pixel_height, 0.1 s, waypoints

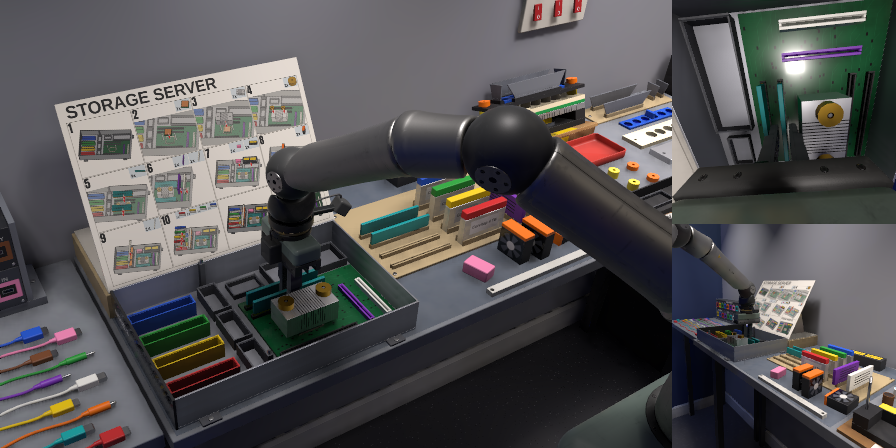R -42 790 935, -1 100 0, 53 0 -85, 14. Camera 825, 2 57 82, 100 -4 0

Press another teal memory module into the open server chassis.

R288289035500500500500
